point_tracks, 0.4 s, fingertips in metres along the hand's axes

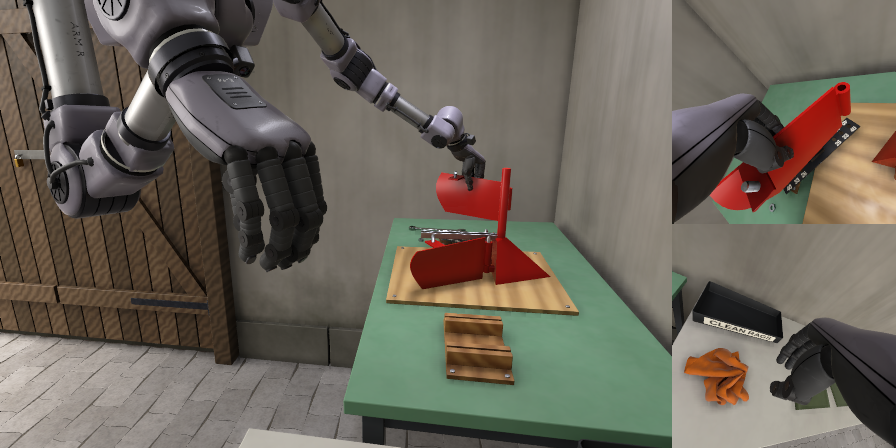R -51 15 371, 2 96 29, 80 15 -58, 27, tips 15 26 125, 22 68 126, 5 68 125, -13 68 121, -33 69 109. L 419 -115 1389, 0 97 23, -84 13 -53, 0, tips 15 -41 123, 21 -56 126, 5 -52 125, -11 -49 122, -29 -50 110. Base. Camera 516, -3 -96 -29
0: (262.5, 89.6, 0.336)
1: (252.7, 236.8, 0.384)
2: (294.1, 247.0, 0.357)
3 thumb: (0.015, 0.026, 0.125)
4 index: (0.022, 0.068, 0.126)
5 middle: (0.005, 0.068, 0.125)
6 ring: (-0.013, 0.068, 0.121)
7 little: (-0.033, 0.069, 0.109)
10: (473.7, 146.2, 1.361)
11: (468.9, 185.9, 1.383)
12: (473.3, 185.4, 1.394)
13 thumb: (0.015, -0.041, 0.123)
14 index: (0.021, -0.056, 0.126)
15 middle: (0.005, -0.052, 0.125)
16 ring: (-0.011, -0.049, 0.122)
17 little: (-0.029, -0.050, 0.110)
base: (0.000, 0.000, 0.000)

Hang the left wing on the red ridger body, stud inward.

0: (263.3, 89.8, 0.337)
1: (253.4, 236.7, 0.385)
2: (295.1, 246.9, 0.358)
4 index: (0.023, 0.068, 0.126)
6 ring: (-0.013, 0.069, 0.122)
7 little: (-0.033, 0.068, 0.109)
10: (460.9, 151.3, 1.316)
11: (456.2, 192.3, 1.338)
12: (460.8, 191.7, 1.349)
13 thumb: (0.019, -0.072, 0.106)
14 index: (0.019, -0.032, 0.114)
15 middle: (0.005, -0.044, 0.120)
16 ring: (-0.010, -0.043, 0.119)
17 little: (-0.029, -0.051, 0.110)
